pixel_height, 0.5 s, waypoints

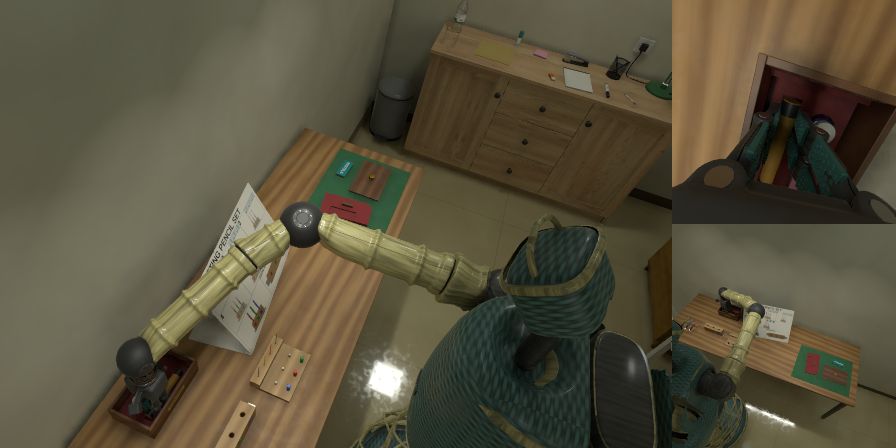R -306 1278 470, 3 100 -6, -93 6 36, 20. Base. Camera 1315, 10 74 66, 99 -13 0

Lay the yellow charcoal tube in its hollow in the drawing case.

R154403032506500498492
